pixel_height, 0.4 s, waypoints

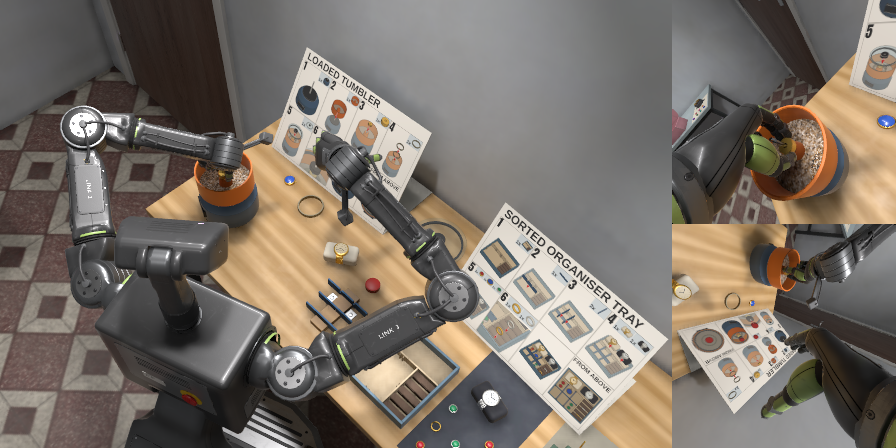R 23 1164 999, 52 55 66, -86 31 41, 96, tips 15 -12 123, 21 106 124, 4 106 125, -13 107 122, -28 104 102. L -285 1379 1131, -2 100 4, 48 4 -88, 23, tips 16 -29 124, 24 -66 126, 6 -67 125, -10 -40 65, -21 -39 59. Base. Camera 1522, -1 82 58, 100 1 0

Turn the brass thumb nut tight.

R350154359500500500500t500500500i500500500r500500500 L223171144501600500484t500493498i499506498m500504499r500500496l501499496 B500500500
